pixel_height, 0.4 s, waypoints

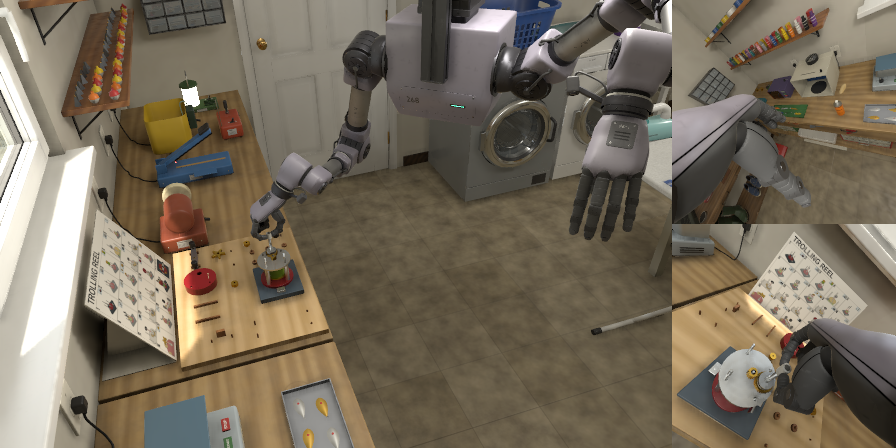R -264 953 1263, -3 100 -1, -93 -3 -36, 3, tips 15 33 108, 22 57 109, 5 44 65, -12 42 57, -28 40 52. L 347 492 682, 0 100 0, 48 0 88, 96, tips 15 12 123, 26 -105 124, 5 -106 125, -16 -106 122, -40 -102 103. Base. Camera 1127, -4 59 81, 100 7 0

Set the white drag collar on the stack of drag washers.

R267237171500500500497t501504499i500496498m500500500r500500500l500500500 B500500500
